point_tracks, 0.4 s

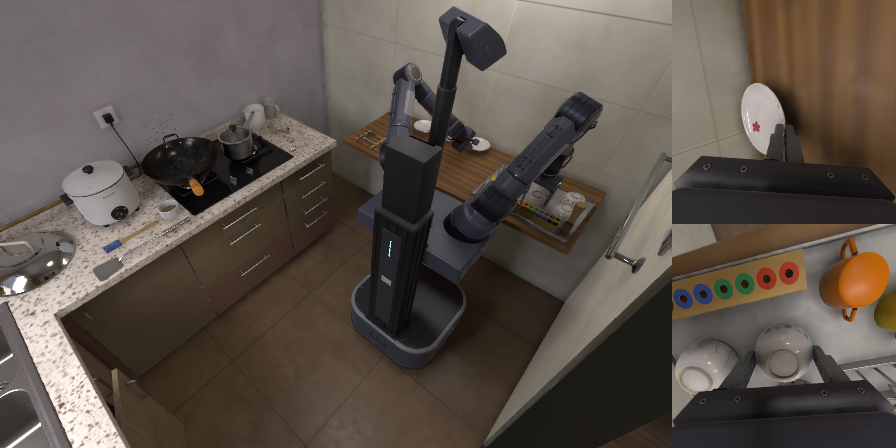R 828 -112 1466, 4 70 71, -60 -55 58, 80. L 654 -375 1737, 59 23 77, -58 78 22, 3. Base. Camera 1782, -3 -70 -72
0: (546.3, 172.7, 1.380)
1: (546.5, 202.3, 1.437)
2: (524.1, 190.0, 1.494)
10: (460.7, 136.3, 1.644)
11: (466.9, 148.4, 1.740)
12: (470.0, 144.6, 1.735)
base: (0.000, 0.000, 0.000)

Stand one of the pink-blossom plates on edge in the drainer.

0: (552.3, 162.1, 1.341)
1: (553.7, 193.5, 1.396)
2: (527.4, 179.5, 1.459)
10: (461.9, 125.5, 1.592)
11: (469.0, 139.0, 1.684)
12: (471.2, 135.3, 1.682)
